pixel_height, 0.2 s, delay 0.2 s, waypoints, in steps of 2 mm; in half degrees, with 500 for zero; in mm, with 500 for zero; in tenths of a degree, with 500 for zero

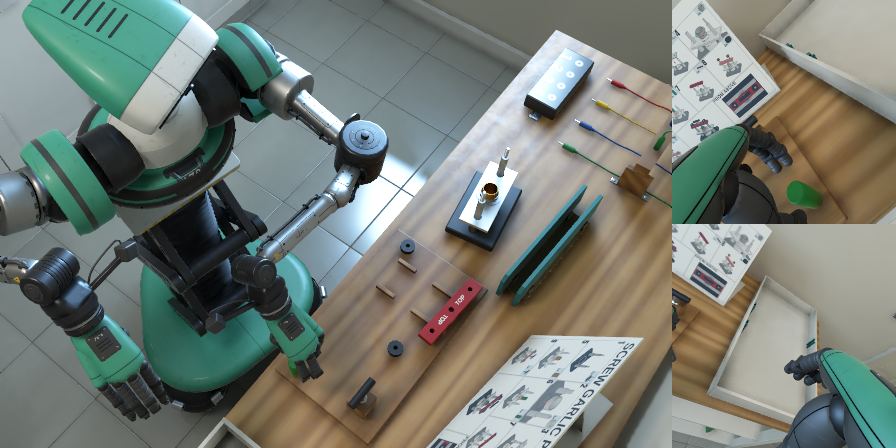R -319 1055 356, 0 100 0, 65 0 -76, 96, tips 15 -12 123, 21 106 124, 4 106 125, -13 107 122, -28 104 102. L -95 1258 446, -1 100 1, -68 -1 73, 47, tips 15 -16 124, 24 -78 126, 6 -78 125, -10 -40 66, -22 -39 60. Base. Camera 2223, -1 86 50, 100 2 0

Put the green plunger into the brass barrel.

R138371584 L294361479499500500498t500499500i500502500m500502500r500499499l500500499 B500500500
